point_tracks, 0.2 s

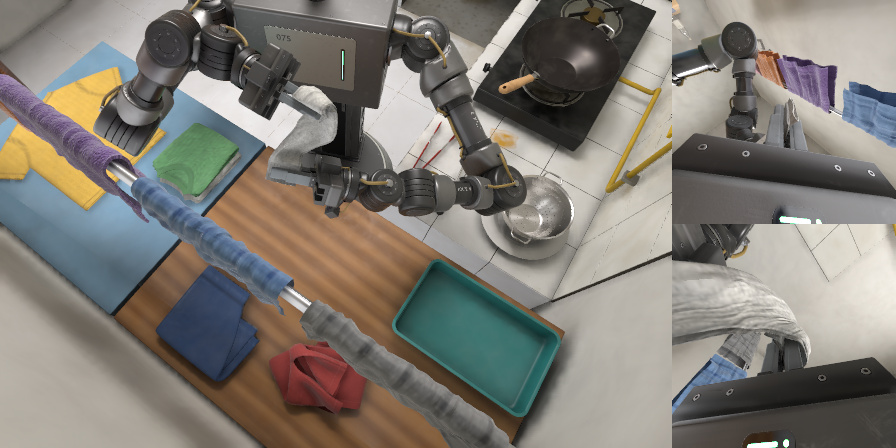R -34 -188 660, 81 54 -22, 51 -84 -16, 4. L -110 -100 754, -96 -16 -24, 9 61 -78, 4. Base. Camera 1751, -1 -38 -93
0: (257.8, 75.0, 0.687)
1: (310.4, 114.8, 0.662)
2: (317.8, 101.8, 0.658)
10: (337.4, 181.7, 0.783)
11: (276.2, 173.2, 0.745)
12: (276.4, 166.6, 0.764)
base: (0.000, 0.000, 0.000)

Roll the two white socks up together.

0: (257.8, 74.7, 0.687)
1: (310.9, 113.5, 0.661)
2: (317.2, 102.7, 0.659)
10: (333.6, 188.5, 0.750)
11: (269.3, 175.9, 0.720)
12: (270.3, 171.9, 0.738)
